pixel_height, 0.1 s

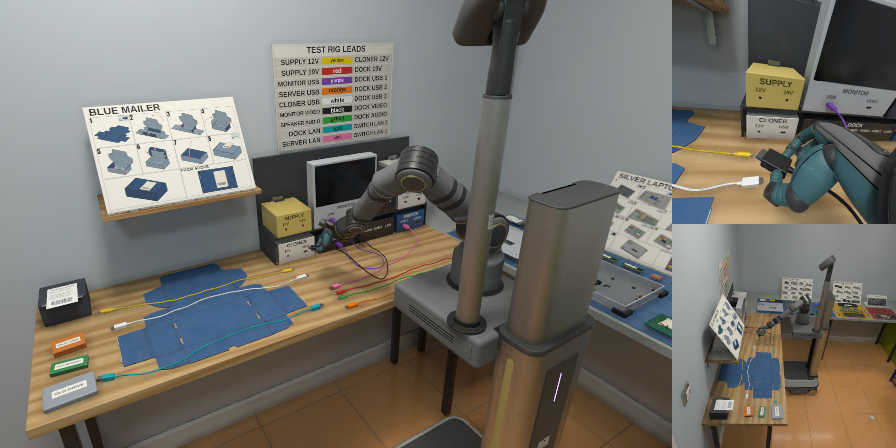R -65 638 1258, -57 82 -2, -4 0 100, 9, tips 16 23 91, 15 52 92, 6 37 53. Base. Camera 753, 0 40 92, 100 1 0

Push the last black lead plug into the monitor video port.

R328239133500521500491t501520489i505480486m500501500 B500500500
